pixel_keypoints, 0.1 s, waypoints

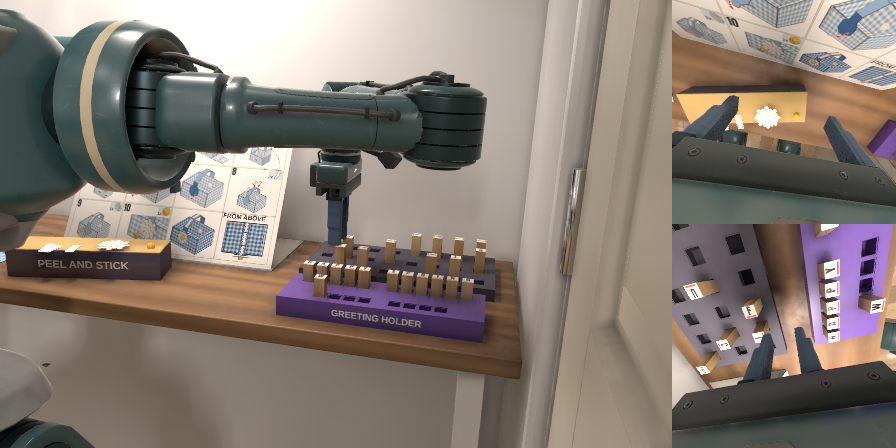R 3 17 957, -4 96 26, -25 24 -94, 28. L -327 -69 1005, -3 97 25, 97 9 -22, 110. Base. Camera 353, 3 -97 -26

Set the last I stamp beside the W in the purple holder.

R506404536508504535502516536 L303330499342441500273433500 B500500500
